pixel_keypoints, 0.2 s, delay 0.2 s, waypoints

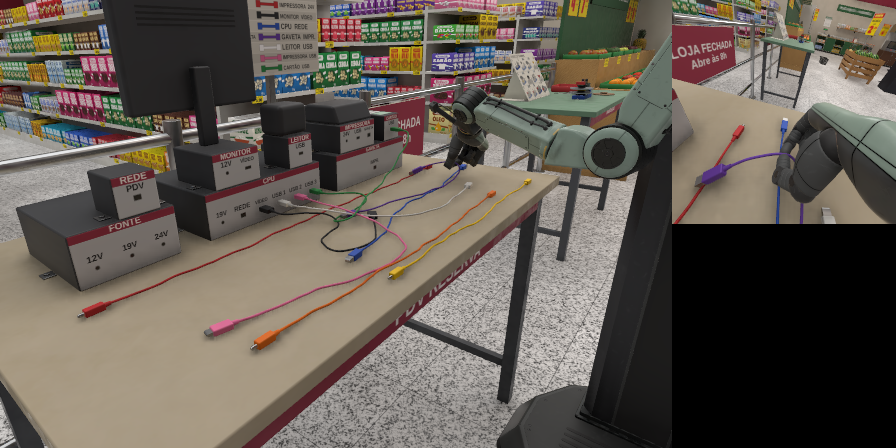R 343 -164 1293, -25 74 63, 72 -30 63, 0, tips 24 45 128, 25 61 130, 8 54 75, -14 52 67. Base. Camera 365, -3 -93 -37

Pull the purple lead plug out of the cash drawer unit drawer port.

R643359508623413508627411508t500509496i502490494m500500500r500499501 B500500500
